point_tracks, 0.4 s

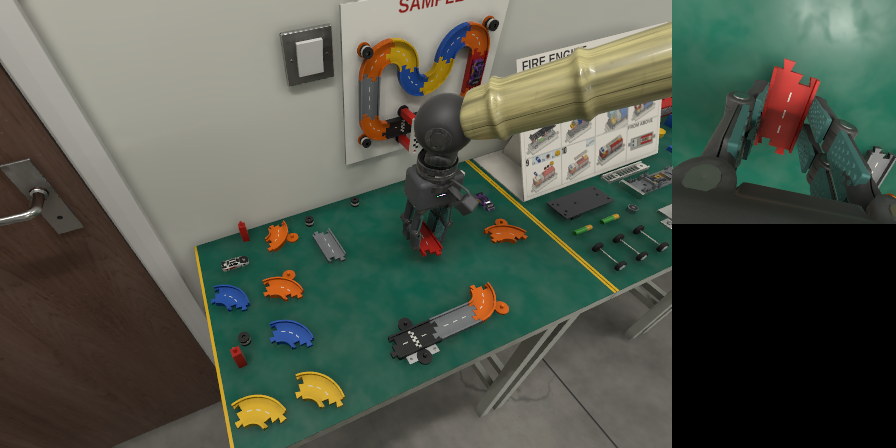R 168 15 693, 5 69 73, -95 26 -18, 40. Base. Camera 583, -5 -69 -72
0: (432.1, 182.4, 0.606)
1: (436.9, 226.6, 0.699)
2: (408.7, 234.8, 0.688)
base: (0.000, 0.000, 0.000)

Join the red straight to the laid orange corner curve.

0: (480.8, 206.5, 0.582)
1: (478.0, 249.1, 0.675)
2: (452.6, 258.8, 0.662)
